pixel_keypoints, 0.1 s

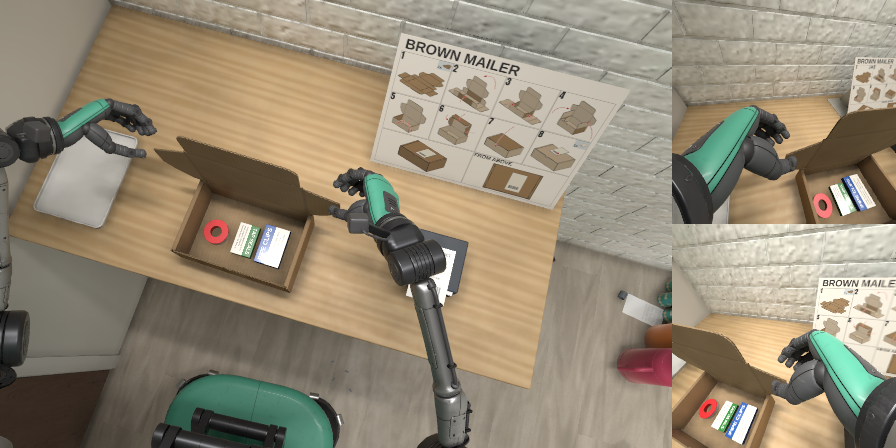R 4 -46 828, -65 1 76, 28 -93 25, 30, tips 15 24 124, 21 69 126, 4 69 125, -13 69 122, -27 72 110. L -344 -149 852, 65 34 68, -23 94 -25, 30, tips 15 -25 125, 21 -70 125, 4 -69 125, -12 -70 122, -28 -72 109. Base. Camera 1874, 0 -25 -97

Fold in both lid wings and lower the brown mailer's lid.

R548453513t500500500i501500501m500500500l500499500 L247330511308399509318359511t500501499i500500500m500501500r500500500l500499500
